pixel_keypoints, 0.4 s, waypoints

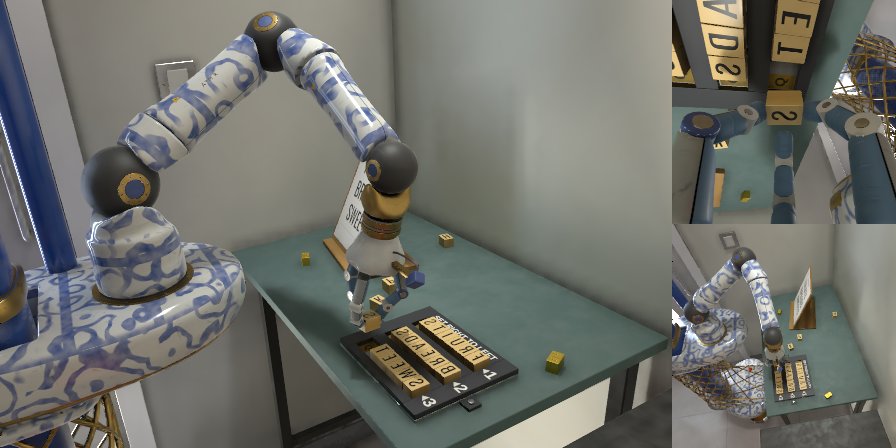R 48 141 865, -12 88 46, -99 -7 -13, 28, tips 0 -24 147, 21 13 147, -14 8 144. Base. Camera 523, -8 -93 -36

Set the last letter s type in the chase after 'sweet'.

R545541488542639485523634492t500506498i495493497m500500500 B500500500
